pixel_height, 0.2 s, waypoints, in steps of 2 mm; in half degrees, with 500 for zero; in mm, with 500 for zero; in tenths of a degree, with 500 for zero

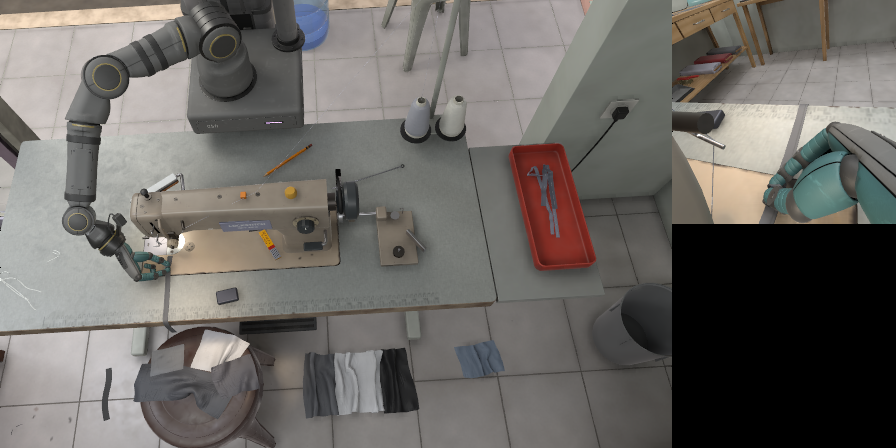R -433 1166 439, 78 59 21, 4 28 -96, 0, tips 12 33 104, 14 46 105, 6 37 57. Base. Camera 1942, -2 91 42, 100 2 0

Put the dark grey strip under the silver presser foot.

R166259388t501503499i501496499m500500499 B500500500
